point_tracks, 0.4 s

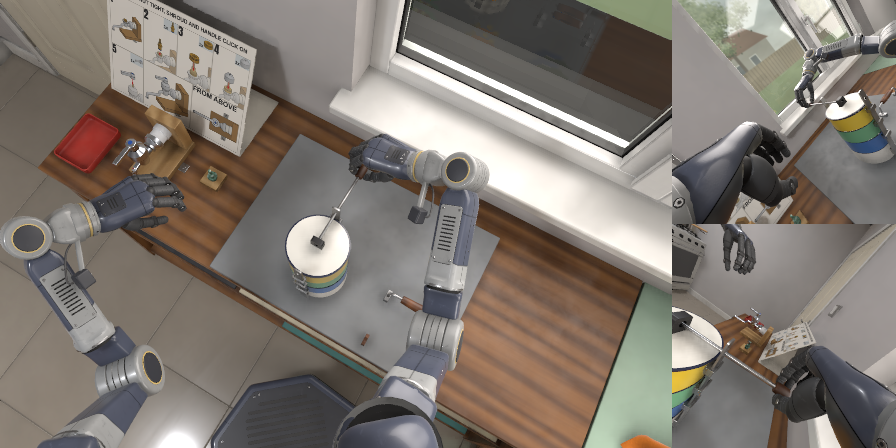R 55 -106 1029, -35 15 93, -81 -55 -21, 12, tips 16 35 124, 21 62 125, 4 62 125, -12 57 122, -28 58 109. L -309 -22 927, 38 7 92, -75 60 26, 29, tips 15 -25 124, 21 -69 126, 4 -69 125, -12 -70 121, -27 -71 109. Base. Camera 1175, 1 -33 -94
0: (387.3, 155.5, 0.918)
1: (367.8, 176.2, 1.032)
2: (355.3, 167.2, 1.025)
3: (0.016, 0.035, 0.124)
4: (0.021, 0.062, 0.125)
5: (0.004, 0.062, 0.125)
6: (-0.012, 0.057, 0.122)
7: (-0.028, 0.058, 0.109)
10: (119.2, 204.7, 0.816)
11: (160.5, 219.3, 0.933)
12: (178.0, 203.2, 0.921)
13: (0.015, -0.025, 0.124)
14: (0.021, -0.069, 0.126)
15: (0.004, -0.069, 0.125)
16: (-0.012, -0.070, 0.121)
17: (-0.027, -0.071, 0.109)
base: (0.000, 0.000, 0.000)

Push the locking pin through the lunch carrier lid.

0: (384.1, 161.0, 0.914)
1: (362.4, 179.5, 1.027)
2: (354.6, 174.0, 1.023)
3: (0.017, 0.053, 0.118)
4: (0.020, 0.050, 0.121)
5: (0.005, 0.056, 0.122)
10: (119.2, 204.6, 0.816)
11: (160.5, 219.3, 0.934)
12: (178.1, 203.1, 0.921)
16: (-0.012, -0.069, 0.121)
